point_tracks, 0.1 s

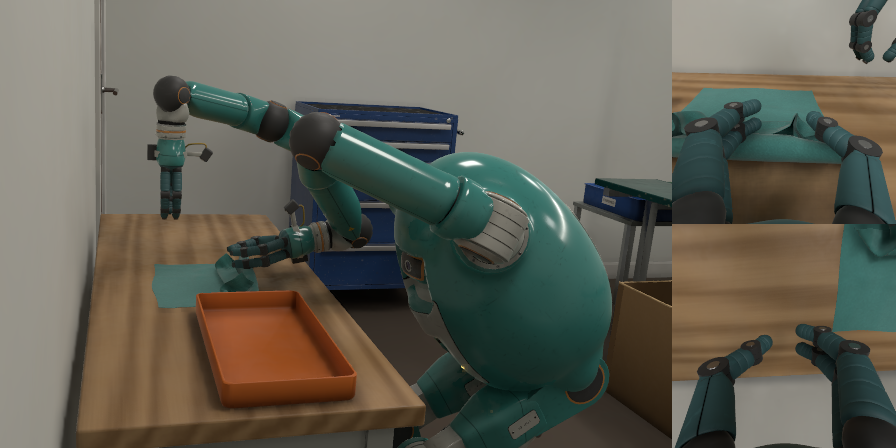R -342 -30 1510, -7 97 23, 25 24 -94, 25, tips 0 -22 145, 12 21 147, -12 20 147. L -188 55 1406, -96 18 -21, -25 -21 95, 50, tips 0 34 146, 12 -33 147, -12 -33 147. Base. Camera 422, 7 -97 -22
0: (169.9, 150.2, 1.483)
1: (168.4, 205.8, 1.531)
2: (169.3, 210.6, 1.489)
3: (0.000, -0.022, 0.145)
4: (0.012, 0.021, 0.147)
5: (-0.012, 0.020, 0.147)
10: (297.6, 240.1, 1.431)
11: (234.6, 247.5, 1.439)
12: (239.0, 256.6, 1.372)
13: (0.000, 0.034, 0.146)
14: (0.012, -0.033, 0.147)
15: (-0.012, -0.033, 0.147)
base: (0.000, 0.000, 0.000)

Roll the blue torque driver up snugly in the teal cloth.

0: (169.5, 150.4, 1.482)
1: (168.1, 206.0, 1.531)
2: (168.9, 210.8, 1.489)
3: (0.000, -0.021, 0.145)
5: (-0.012, 0.021, 0.147)
10: (290.7, 242.4, 1.427)
11: (227.6, 249.9, 1.435)
12: (231.7, 259.7, 1.369)
15: (-0.012, -0.033, 0.146)
